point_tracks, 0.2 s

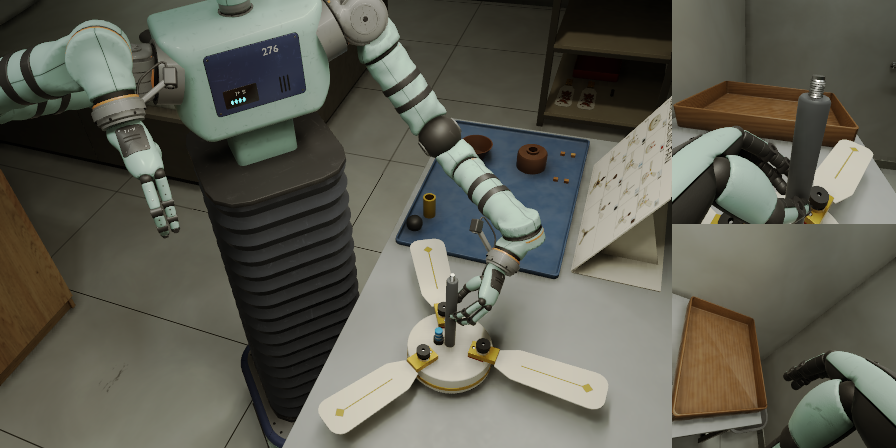R -229 -26 844, 10 73 67, 38 60 -71, 81, tips 13 -10 103, 18 89 104, 3 90 105. L 229 167 1222, -70 55 45, -5 -67 74, 15, tips 13 -24 104, 19 -52 106, 3 -50 105. Base. Camera 1938, -10 -73 -67
0: (134.5, 128.1, 0.763)
1: (155.6, 182.7, 0.879)
2: (169.6, 226.4, 0.808)
3: (0.013, -0.010, 0.103)
4: (0.018, 0.089, 0.104)
5: (0.003, 0.090, 0.105)
10: (505.4, 278.1, 1.167)
11: (452.3, 303.1, 1.235)
12: (455.7, 317.1, 1.209)
13: (0.013, -0.024, 0.104)
14: (0.019, -0.052, 0.106)
15: (0.003, -0.050, 0.105)
base: (0.000, 0.000, 0.000)

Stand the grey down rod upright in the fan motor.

0: (134.7, 128.5, 0.763)
1: (155.7, 182.9, 0.879)
2: (169.8, 226.8, 0.808)
10: (505.0, 277.7, 1.166)
11: (452.0, 302.7, 1.234)
12: (455.5, 317.0, 1.208)
13: (0.014, -0.023, 0.104)
14: (0.019, -0.053, 0.106)
15: (0.003, -0.051, 0.105)
